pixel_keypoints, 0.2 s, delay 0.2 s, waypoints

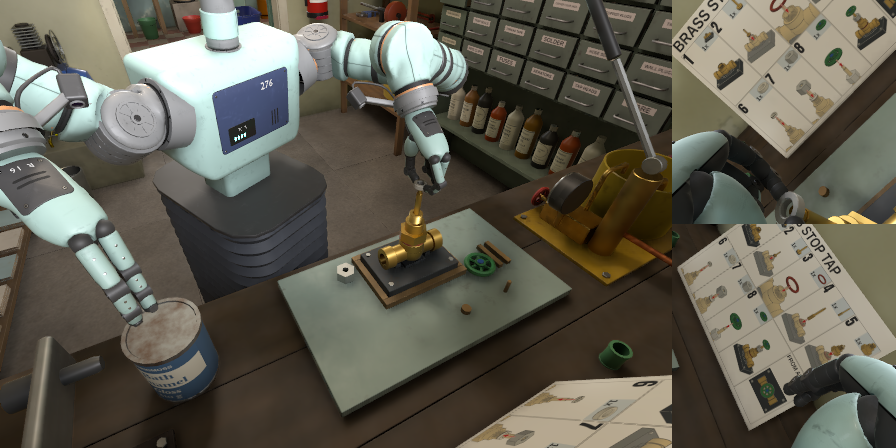R -196 47 315, 2 75 66, 77 41 -49, 81, tips 13 -10 103, 18 89 104, 3 90 105. L 134 -56 558, 2 77 64, -49 -55 68, 8, tips 15 -25 90, 15 -53 91, 5 -38 53. Base. Camera 533, -2 -75 -66

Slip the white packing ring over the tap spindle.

R201401500254540500307622500 L596339505580444500588453510t500488495i502514492m500500501 B500500500
